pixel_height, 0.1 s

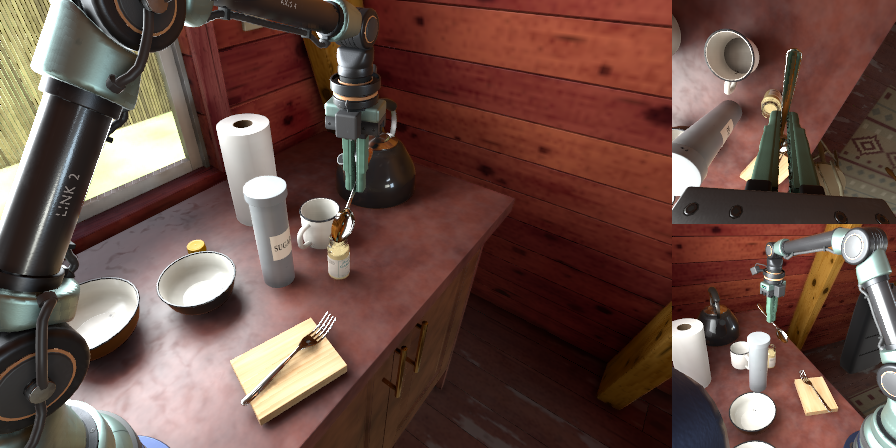R 25 338 538, 1 100 2, 93 0 -37, 7. Camera 531, -1 62 79, 100 2 0

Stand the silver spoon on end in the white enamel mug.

R343159217515492491493
